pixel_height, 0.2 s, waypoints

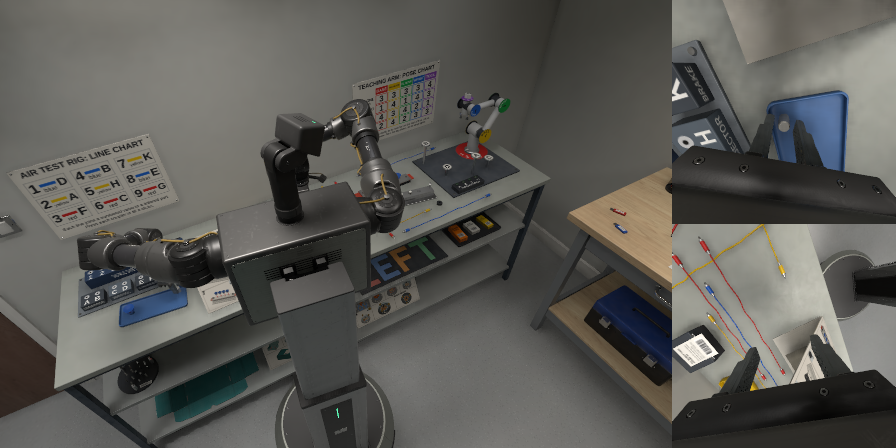R -193 992 1146, 0 100 0, 22 0 -98, 71. L -734 1216 943, 0 100 0, -5 0 -100, 28. Base. Camera 1248, -5 69 72, 100 7 0

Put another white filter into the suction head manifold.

R304205256 L176286032500500500484 B500500500
